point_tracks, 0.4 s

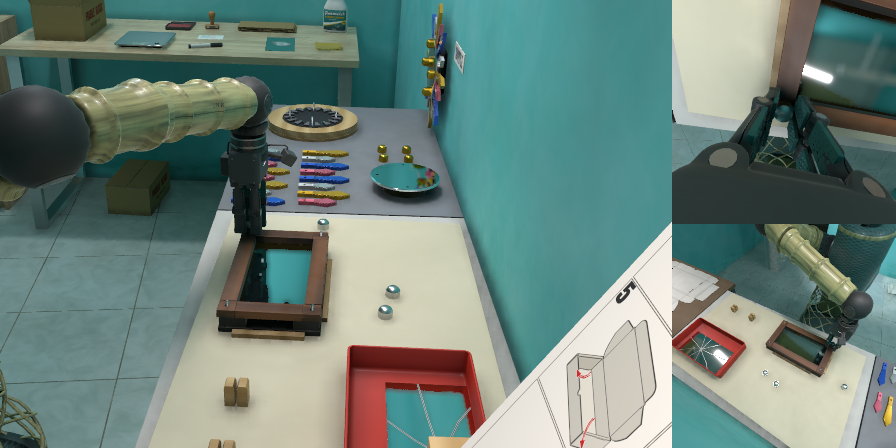R -160 -6 1357, -3 89 45, -14 44 -89, 23. Base. Camera 694, 3 -89 -45
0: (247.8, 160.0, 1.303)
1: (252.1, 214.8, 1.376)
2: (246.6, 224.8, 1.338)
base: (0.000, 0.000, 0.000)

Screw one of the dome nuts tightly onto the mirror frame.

0: (247.6, 159.9, 1.305)
1: (258.4, 217.3, 1.368)
2: (240.3, 221.7, 1.350)
